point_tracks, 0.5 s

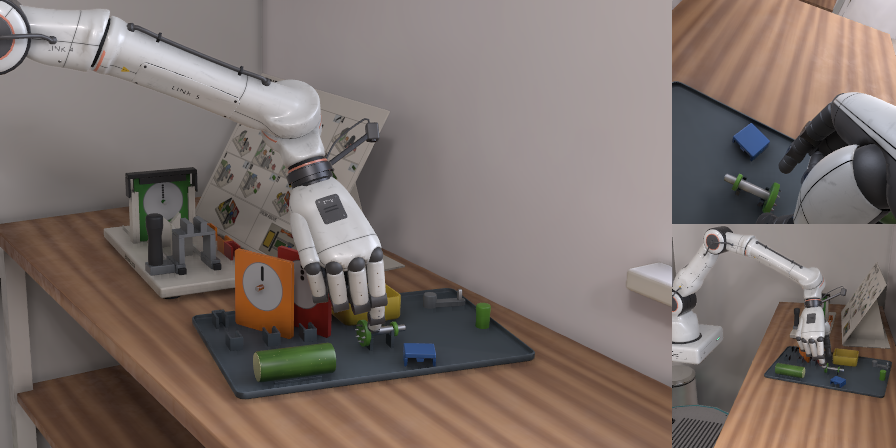R 40 119 1555, 15 84 53, 35 46 -82, 31, tips 21 30 176, 21 103 178, 9 61 105, -14 57 94, -30 55 84. Base. Camera 1450, 2 -96 -29
0: (350.9, 236.2, 1.492)
1: (356.2, 296.7, 1.576)
2: (369.4, 315.3, 1.534)
3: (0.021, 0.030, 0.176)
4: (0.021, 0.103, 0.178)
5: (0.009, 0.061, 0.105)
6: (-0.014, 0.057, 0.094)
7: (-0.030, 0.055, 0.084)
base: (0.000, 0.000, 0.000)

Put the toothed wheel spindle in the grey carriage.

0: (350.0, 258.4, 1.500)
1: (356.9, 319.0, 1.581)
2: (368.0, 334.8, 1.546)
3: (0.021, 0.035, 0.176)
4: (0.022, 0.097, 0.178)
5: (0.009, 0.062, 0.105)
7: (-0.030, 0.056, 0.084)
